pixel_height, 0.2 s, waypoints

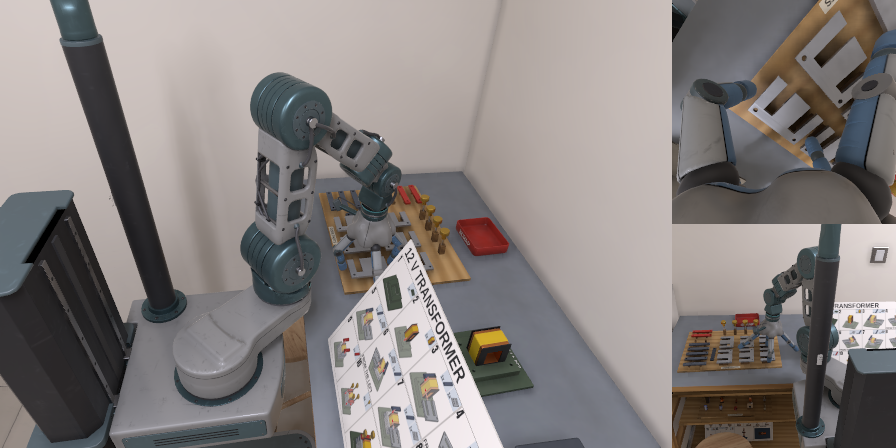R 90 715 803, -2 99 10, 99 0 17, 100, tips 0 -60 158, 124 0 138, 0 60 157, -124 0 138. Base. Camera 764, 1 60 80, 100 -2 0

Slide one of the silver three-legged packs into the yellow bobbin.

R366265036501499499500t500499500i500500500m500500500r500500500 B500500500
